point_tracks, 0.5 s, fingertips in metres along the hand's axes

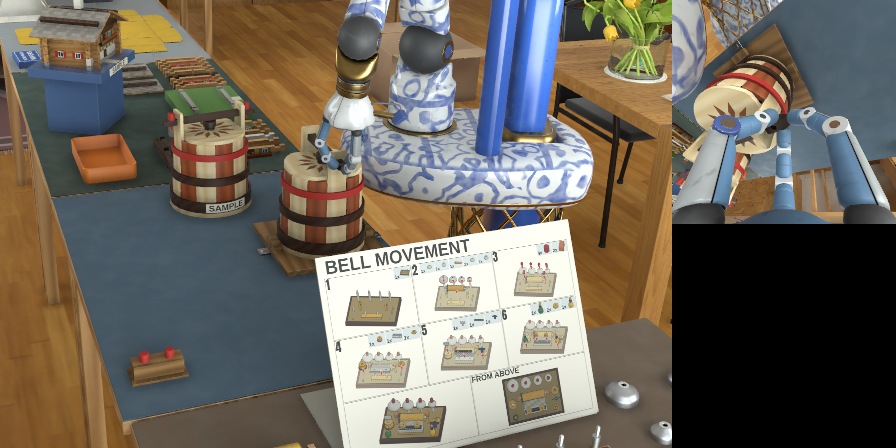R 13 -111 1761, -11 82 56, -62 39 -68, 13, tips 0 -16 146, 11 6 145, -13 7 146. Base. Camera 899, 4 -90 -44
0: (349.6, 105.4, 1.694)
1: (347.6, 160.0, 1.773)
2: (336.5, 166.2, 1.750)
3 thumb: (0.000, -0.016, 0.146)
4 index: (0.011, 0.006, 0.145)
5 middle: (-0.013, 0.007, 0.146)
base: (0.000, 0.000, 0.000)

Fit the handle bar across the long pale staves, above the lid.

0: (349.7, 105.4, 1.694)
1: (348.3, 159.6, 1.774)
2: (336.0, 166.5, 1.749)
3 thumb: (0.000, -0.019, 0.146)
4 index: (0.014, 0.007, 0.145)
5 middle: (-0.016, 0.008, 0.146)
